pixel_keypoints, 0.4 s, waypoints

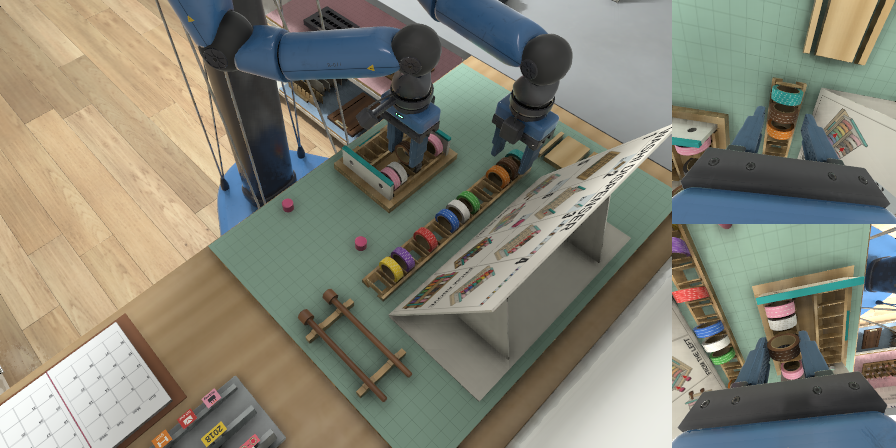R 128 -134 964, 4 55 83, -67 -60 43, 42. L 330 -126 983, 5 55 83, 67 60 -44, 52. Base. Camera 832, -5 -55 -83

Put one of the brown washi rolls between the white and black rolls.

R573322508579406508557382506 L688331507688417506657386506 B500500500
